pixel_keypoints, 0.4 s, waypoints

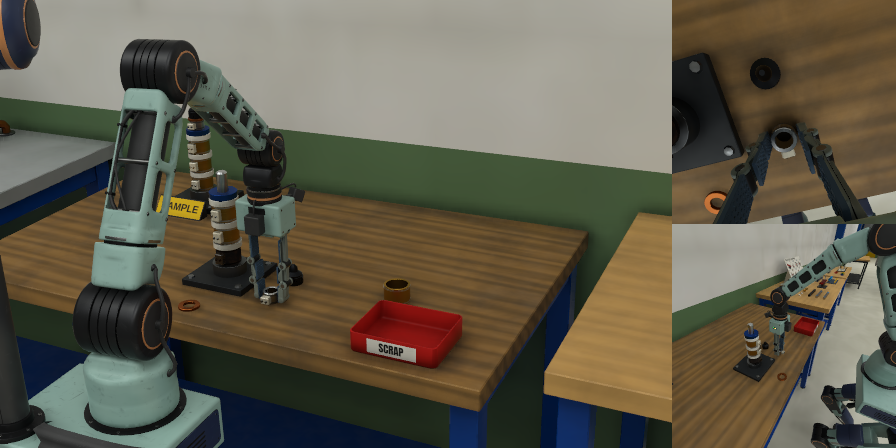R -123 122 1806, 4 92 38, 89 14 -44, 39. Base. Camera 818, -4 -92 -38

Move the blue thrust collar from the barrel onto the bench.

R431504499420586500450595498 B500500500
